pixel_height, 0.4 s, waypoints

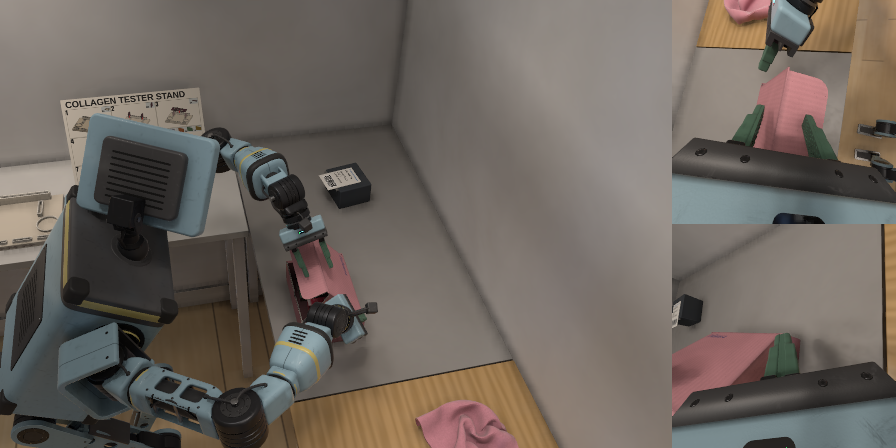R 126 1341 1058, 44 69 58, 49 36 -79, 0. L 14 1259 1150, 40 80 -44, -92 33 -22, 54. Base. Camera 1464, 3 69 72, 100 -5 0

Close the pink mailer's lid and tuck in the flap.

R375308089501480524500 L317266204500500500500 B500500500
